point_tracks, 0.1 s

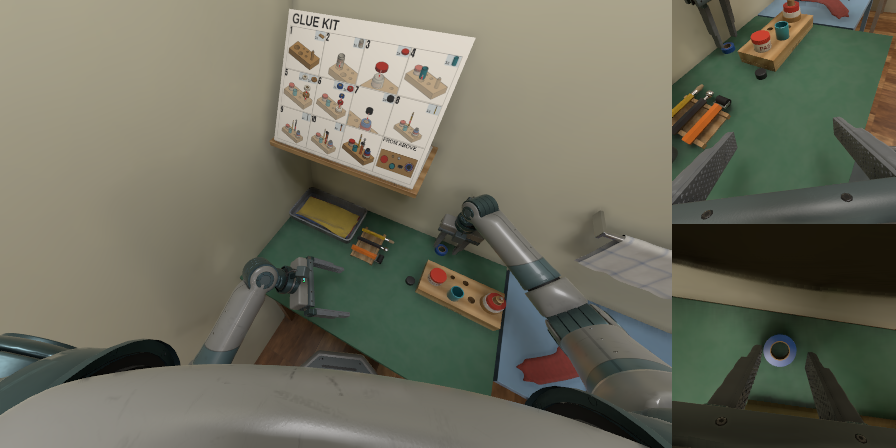R 416 89 869, 5 51 86, 88 39 -28, 58. L 17 203 691, 76 32 57, 10 81 -58, 127. Base. Head 6 54. Camera 799, 0 -58 -81
0: (457.9, 231.4, 0.765)
1: (434.5, 242.2, 0.880)
2: (455.2, 250.8, 0.858)
10: (307.6, 283.5, 0.623)
11: (343.4, 315.5, 0.649)
12: (337.9, 267.6, 0.734)
base: (0.000, 0.000, 0.000)
head: (0.099, 0.947)

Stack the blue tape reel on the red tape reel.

0: (455.3, 230.9, 0.773)
1: (432.4, 241.5, 0.887)
2: (452.8, 250.0, 0.866)
10: (307.6, 283.6, 0.623)
11: (343.4, 315.6, 0.649)
12: (338.0, 267.7, 0.734)
